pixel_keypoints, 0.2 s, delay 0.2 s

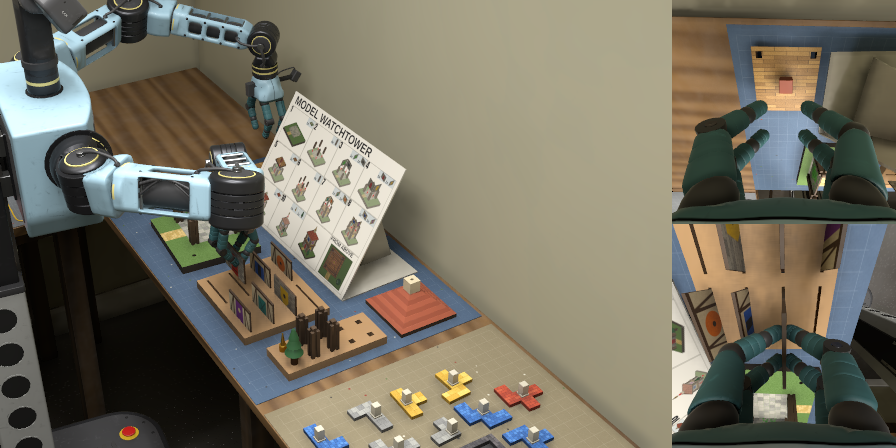R -206 63 2154, 0 84 54, -86 28 -43, 0, tips 19 -6 130, 19 7 130, -19 6 130, -19 -7 130. L -162 -230 2499, 0 84 54, 52 46 -72, 34, tips 19 25 131, 19 -25 131, -19 -25 131, -19 25 131. Base. Camera 1305, 0 -84 -54

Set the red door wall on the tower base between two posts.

R370403521378477520369480520t500529479i500458462m500460463r500540464 L429284500437361499425346501t500500500i500500500m500500500r500500500 B500500500
